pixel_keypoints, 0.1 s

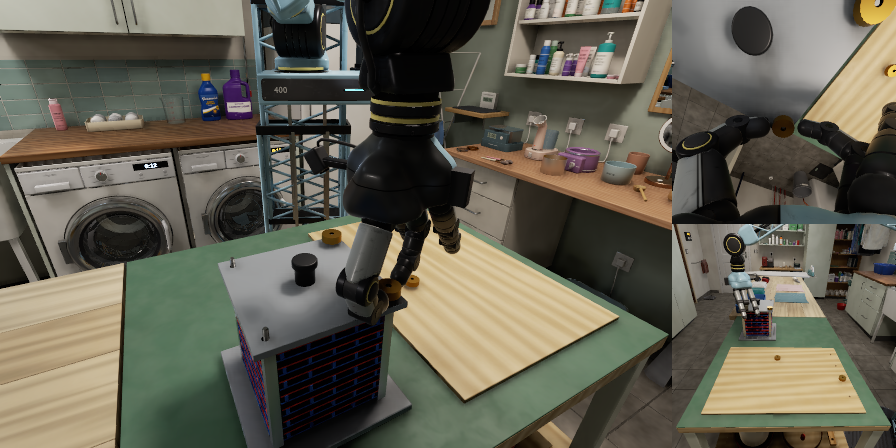R 58 76 388, -1 90 44, 55 -37 75, 34, tips 0 -30 158, 30 124 158, 0 27 160, -30 125 157. Base. Camera 413, 1 -90 -44

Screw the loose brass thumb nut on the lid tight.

R559449502545625489555580513t500500500i500500500m500500500r500500500 B500500500
